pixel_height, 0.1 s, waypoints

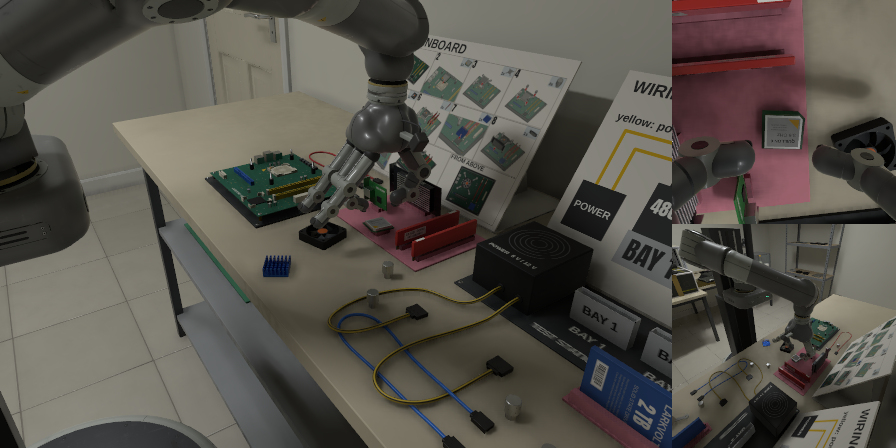R 63 382 772, -5 100 -2, -91 -5 -41, 41, tips 0 -33 158, 30 122 160, 0 31 160, -30 119 162. Camera 434, -1 47 88, 100 2 0

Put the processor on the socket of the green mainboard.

R378218027500500500501t500500500i500503497m500499500r500504497
